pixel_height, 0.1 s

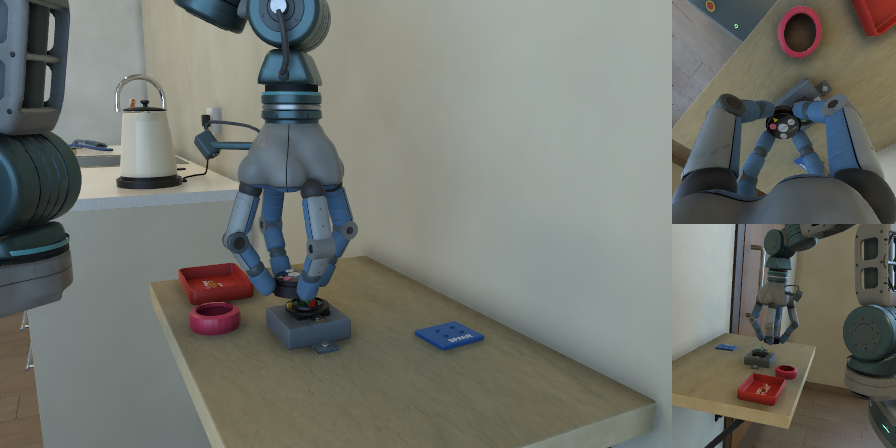R -45 172 558, 0 100 0, 88 0 48, 41, tips 0 -30 157, 29 0 157, 0 30 158, -31 0 158. Base. Camera 250, 0 21 98, 100 0 0

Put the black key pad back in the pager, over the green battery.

R303273070500501500485t500511496i485500494m500483493r516500494 B500500500
